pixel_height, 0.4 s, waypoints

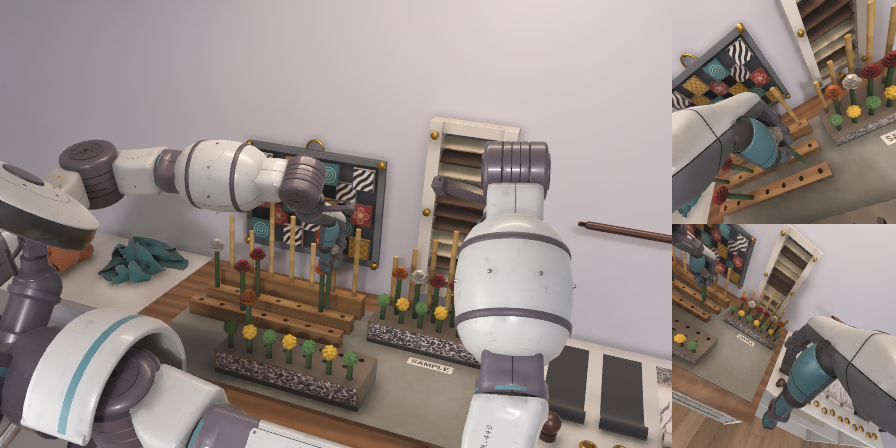R 273 491 995, 0 100 0, 36 0 93, 119, tips 21 -14 152, 30 130 154, 6 130 155. L 15 655 1377, 1 100 0, -30 1 -95, 0, tips 21 -50 153, 34 -73 154, 9 -64 154. Base. Camera 860, 2 38 93, 100 -5 0

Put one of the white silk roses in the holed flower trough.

R490280370500500500500 L291276208498506502500t501494498i499505499m499503499 B500500500
